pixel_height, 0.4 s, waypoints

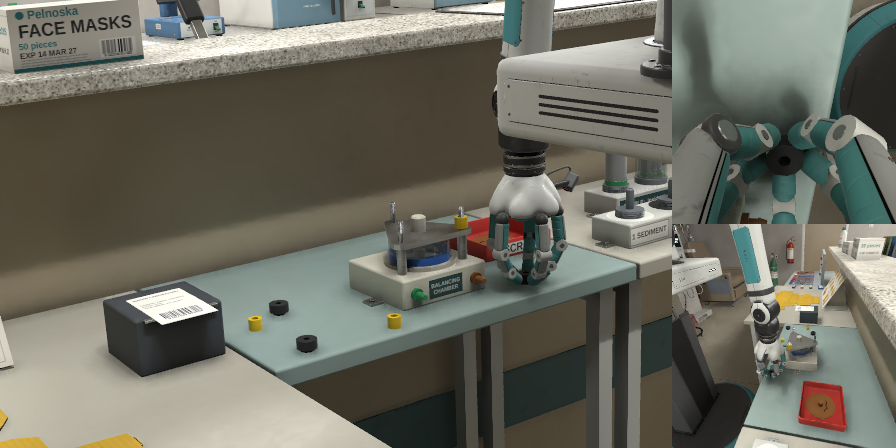R 249 510 1546, 0 100 0, -28 0 -96, 23, tips 0 -18 146, 18 -6 146, 12 16 146, -12 16 147, -18 -6 147. Base. Camera 532, -2 26 96, 100 6 0

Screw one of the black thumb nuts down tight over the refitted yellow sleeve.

R517221099500474500484t500509495i488504493m492490493r508489493l511504493 B500500500
